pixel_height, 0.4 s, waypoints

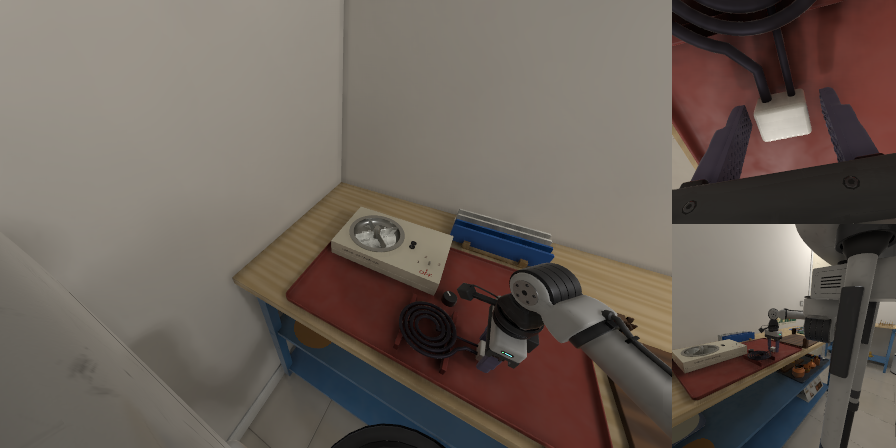R 315 527 218, 0 100 -1, 51 0 86, 55. Base. Camera 565, 0 63 77, 100 0 0

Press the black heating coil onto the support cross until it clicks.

R484351037500500500460 B500500500
